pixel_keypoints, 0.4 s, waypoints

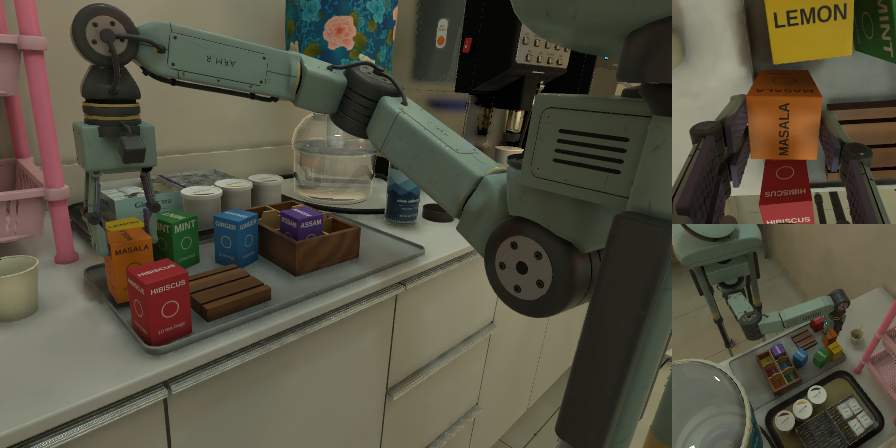R -284 14 593, -5 95 32, 78 -16 60, 51. Base. Camera 320, 5 -94 -33

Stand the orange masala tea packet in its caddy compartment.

R299281500281424503332417498 B500500500
